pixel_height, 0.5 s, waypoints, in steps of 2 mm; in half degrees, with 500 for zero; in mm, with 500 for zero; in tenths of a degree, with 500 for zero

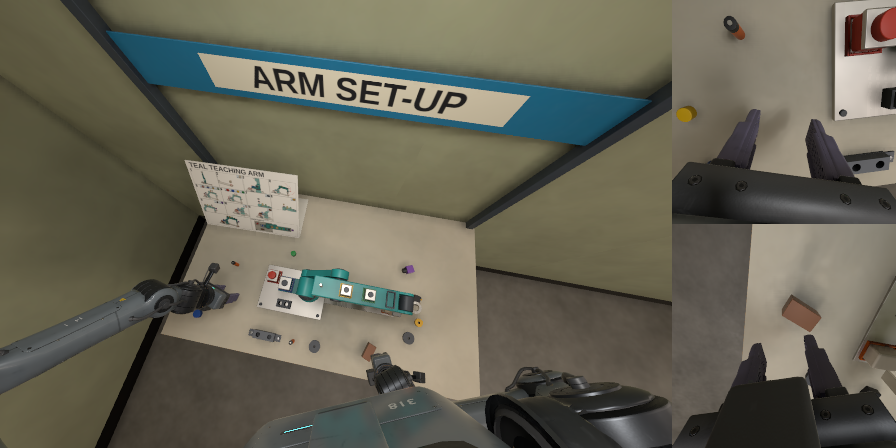R 133 829 -162, 0 100 0, -19 0 98, 45. L -389 849 62, 11 99 13, 89 -4 -45, 52. Base. Camera 1704, 0 93 36, 100 0 0

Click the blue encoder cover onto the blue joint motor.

R377365437 L192311406484471510500 B500500500
